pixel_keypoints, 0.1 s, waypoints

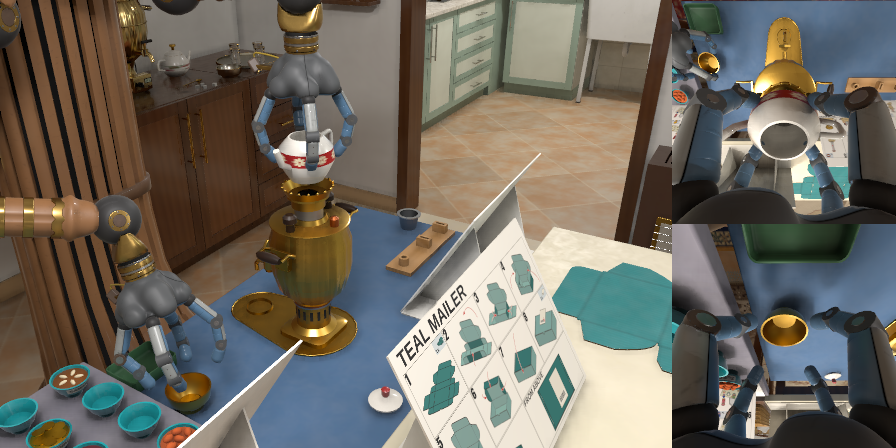R -271 251 1119, 33 91 23, 93 -36 7, 104, tips 0 -62 179, 62 0 179, 0 62 179, -62 0 179. L -55 -135 1171, 2 89 45, -20 -44 88, 95, tips 0 57 178, 57 0 179, 0 -57 178, -57 0 178. Base. Camera 1504, -2 -89 -45

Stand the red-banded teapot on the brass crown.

R319621500315730500378692500t500500500i500500500m500500500r500500500 L466304506466386500474413511t500488497i484501496m500516496r516500496 B500500500
